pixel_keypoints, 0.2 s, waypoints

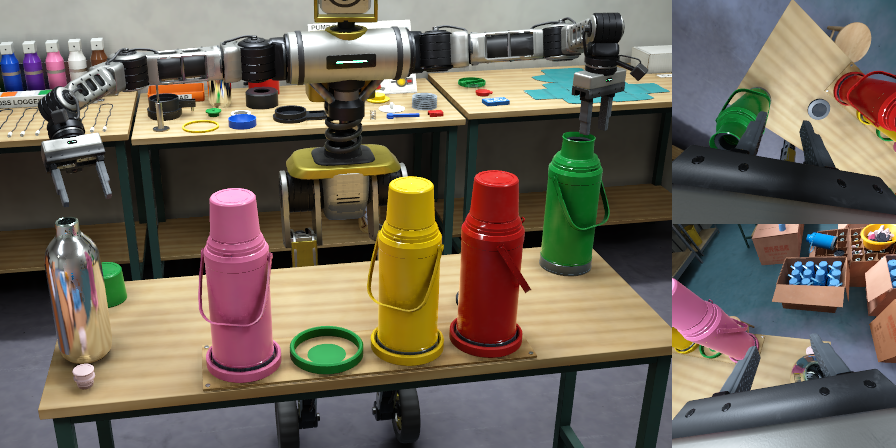R -477 -54 1621, 36 87 -33, -88 21 -42, 69. L 551 -208 1810, 1 91 41, -83 24 -50, 46. Base. Camera 973, -1 -91 -41

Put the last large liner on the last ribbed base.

R215390507256457507211472504 L761271500744358500765349500 B500500500
